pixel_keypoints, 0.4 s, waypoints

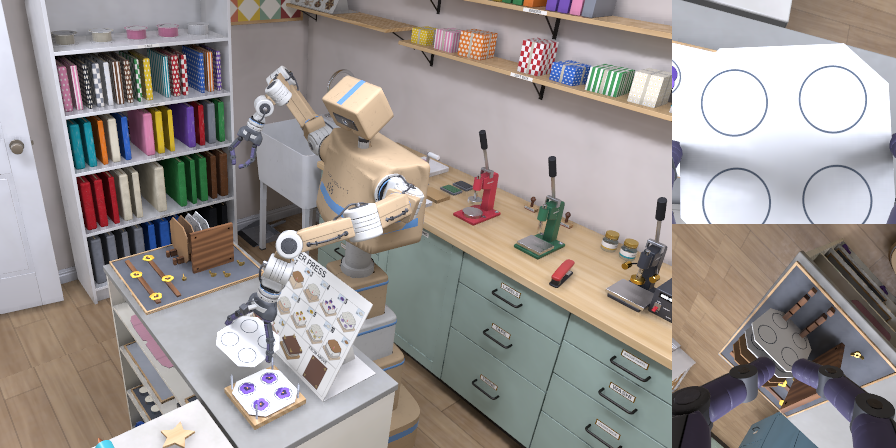R -364 -225 2148, -45 84 31, 88 47 -1, 12, tips 0 -15 146, 0 13 146. L -239 317 1576, -39 85 35, -74 -51 44, 126, tips 0 82 141, 0 -81 143. Base. Camera 2031, 5 -88 -48

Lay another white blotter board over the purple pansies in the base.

R415366500399406500404409500t500501500i500500500 L440650476410684481441732462t500495502i500509504 B500500500
